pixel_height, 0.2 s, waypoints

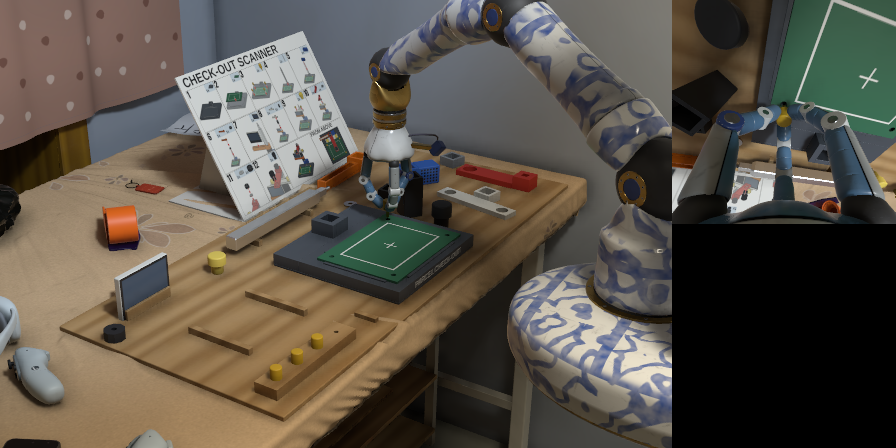R 91 755 1736, 0 100 0, -76 0 -65, 10, tips 0 -13 145, 11 6 146, -12 7 146. Base. Camera 829, 0 42 91, 100 1 0

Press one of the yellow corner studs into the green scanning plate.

R387203069500500500512t500525484i469482473m532482473
